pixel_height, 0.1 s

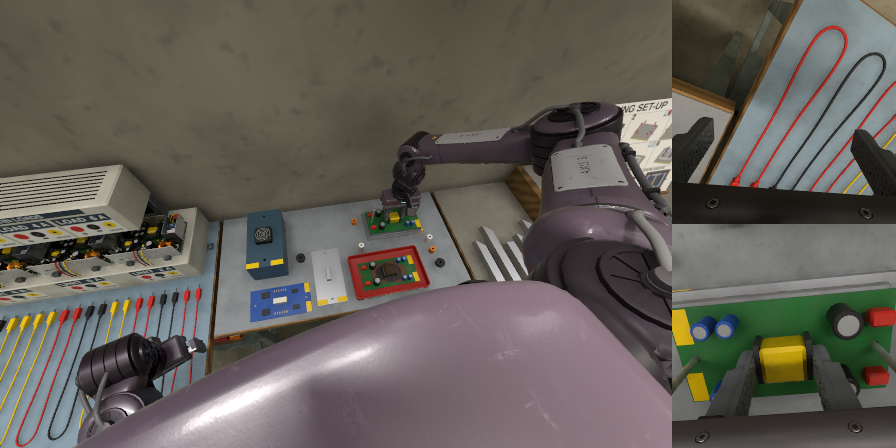R 199 694 467, 0 100 0, -99 0 -15, 43. L -355 615 23, -18 98 3, -83 -13 -55, 110. Base. Camera 747, 0 85 53, 100 0 0

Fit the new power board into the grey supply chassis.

R392216046500500500492 L172363132500500500500 B500500500
